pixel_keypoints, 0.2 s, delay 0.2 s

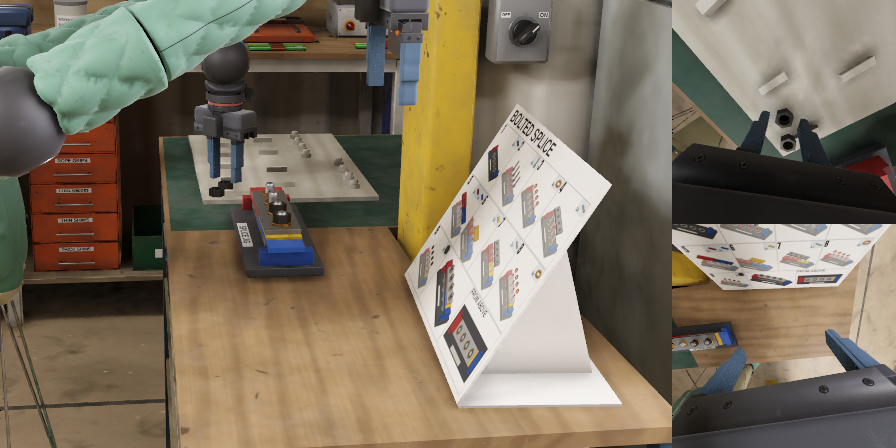R 66 -168 1351, -3 95 30, 28 30 -91, 110. L -203 -92 2054, -3 95 31, 81 20 -55, 40. Camera 581, 3 -95 -30

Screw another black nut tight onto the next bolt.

R558144500 L389339502402438502377429502
